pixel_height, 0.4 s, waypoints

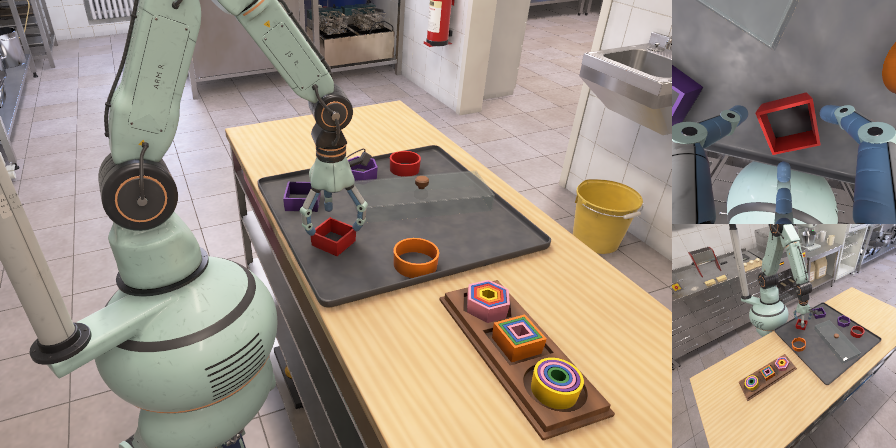R -17 645 969, 0 100 0, 15 0 -99, 91, tips 0 -53 146, 47 27 146, -47 27 146. Base. Camera 705, -1 56 83, 100 1 0

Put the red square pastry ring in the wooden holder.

R332226041500500500489t500505500i495497500m505497500 B500500500
